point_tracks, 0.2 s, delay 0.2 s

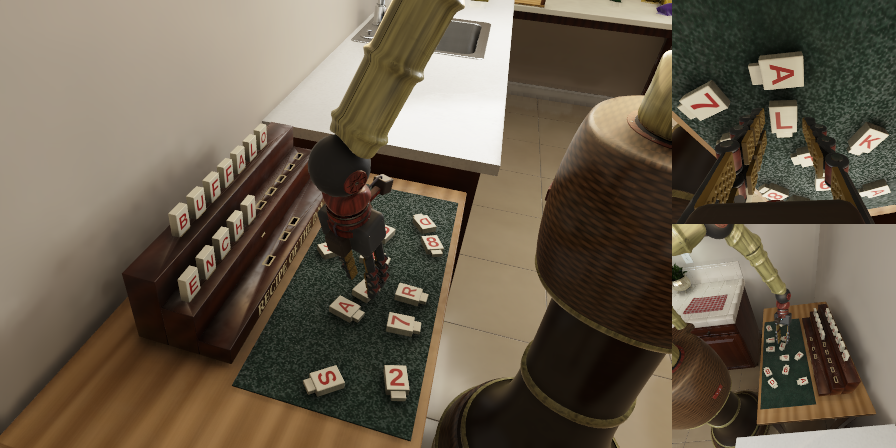R 48 91 871, 16 60 78, -79 -40 47, 42. Camera 645, 5 -80 -60
0: (353.7, 234.8, 0.777)
1: (377.2, 283.2, 0.857)
2: (348.4, 267.2, 0.886)

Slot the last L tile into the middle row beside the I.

0: (353.1, 236.5, 0.778)
1: (376.6, 284.8, 0.857)
2: (347.8, 268.7, 0.886)
